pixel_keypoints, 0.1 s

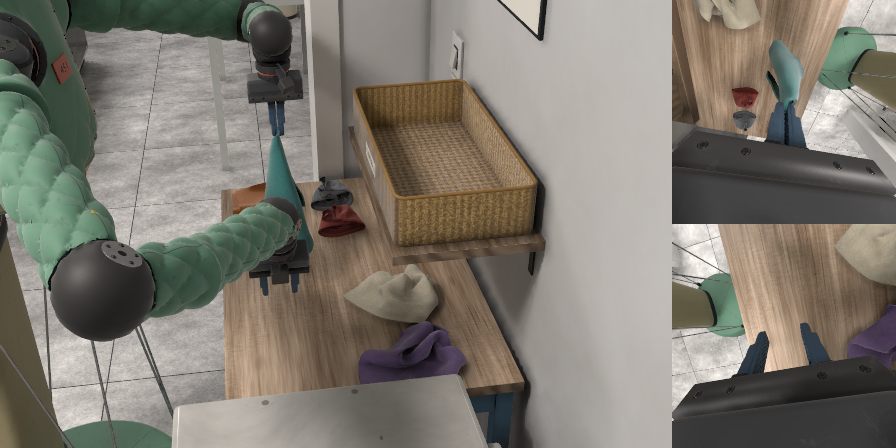R -108 121 1601, -2 60 80, 99 -9 10, 45. L -122 -198 1735, 3 83 55, -99 10 -10, 3. Base. Camera 1871, -3 -85 -52

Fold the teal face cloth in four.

R441539500 L437281497437356504445355504
